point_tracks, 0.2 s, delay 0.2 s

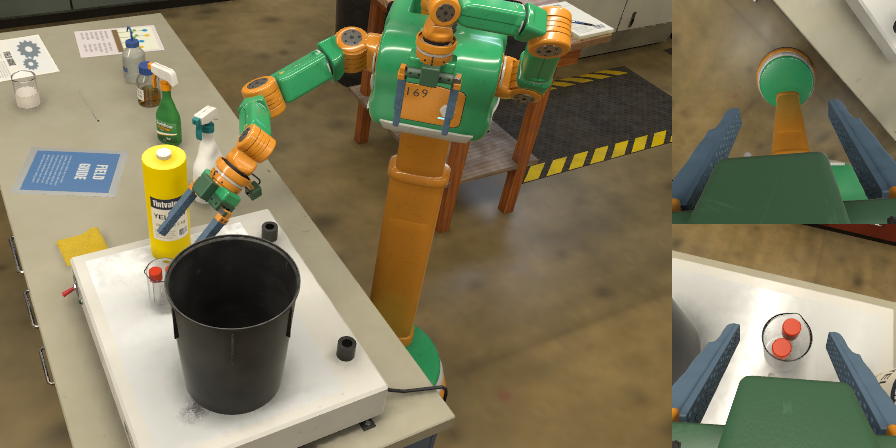R -284 34 1308, -64 76 11, -59 -57 58, 80. L 158 -186 1361, -8 76 64, -97 -20 11, 80. Camera 1904, 9 -76 -64
0: (216.9, 190.2, 1.295)
1: (188.5, 258.7, 1.279)
2: (162.7, 226.1, 1.337)
10: (431.0, 64.1, 1.284)
11: (393.6, 117.4, 1.366)
12: (446.9, 127.3, 1.356)

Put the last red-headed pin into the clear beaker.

0: (240.8, 157.4, 1.283)
1: (212.3, 226.1, 1.268)
2: (185.4, 194.6, 1.325)
10: (431.3, 63.8, 1.284)
11: (393.8, 117.2, 1.367)
12: (447.0, 127.1, 1.356)
